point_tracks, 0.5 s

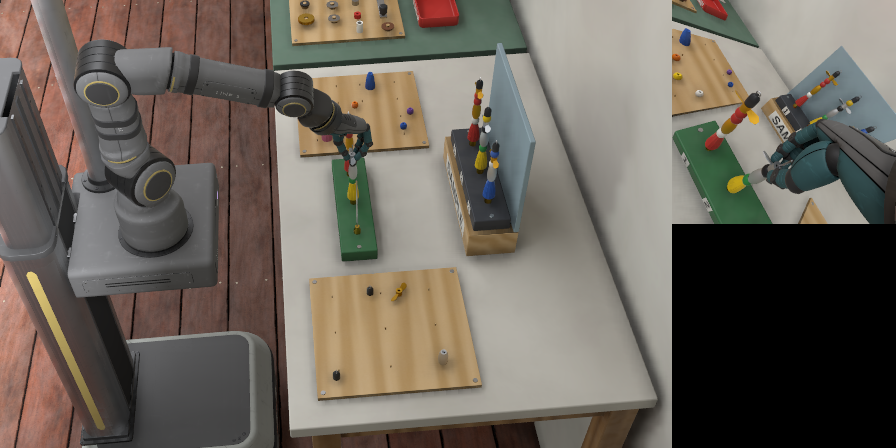R 29 -132 1646, 3 67 74, 93 -28 22, 6, tips 13 30 105, 20 51 106, 6 48 106. Base. Camera 1286, -3 -67 -74
0: (349.4, 103.8, 1.557)
1: (344.0, 154.9, 1.643)
2: (356.9, 151.2, 1.649)
3: (0.013, 0.030, 0.105)
4: (0.020, 0.051, 0.106)
5: (0.006, 0.048, 0.106)
base: (0.000, 0.000, 0.000)

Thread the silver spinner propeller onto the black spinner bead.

0: (349.4, 96.3, 1.547)
1: (340.0, 149.2, 1.631)
2: (361.0, 143.2, 1.641)
3: (0.013, 0.021, 0.105)
4: (0.020, 0.060, 0.106)
5: (0.006, 0.059, 0.106)
